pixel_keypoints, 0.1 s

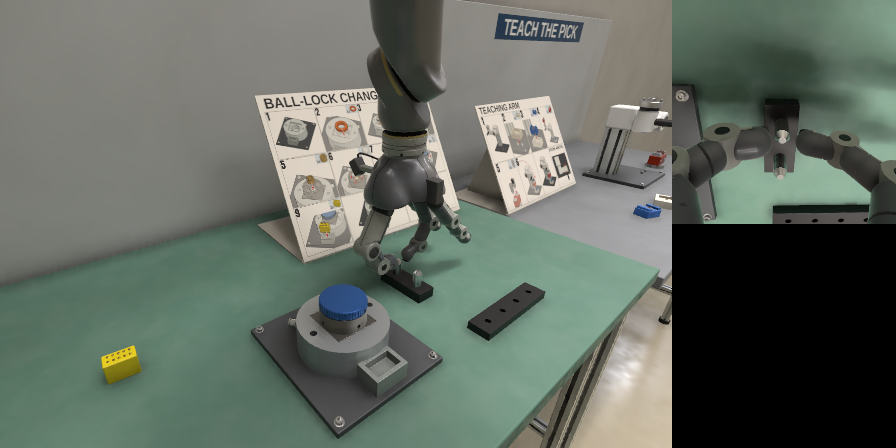R 98 60 581, 4 89 45, 79 -30 54, 18, tips 0 -22 157, 30 125 157, 0 20 160, -30 125 157. Base. Camera 337, 1 -91 -43

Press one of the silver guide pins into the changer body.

R564456504552569502570554506t500500500i500500500m500500500r500500500 B500500500
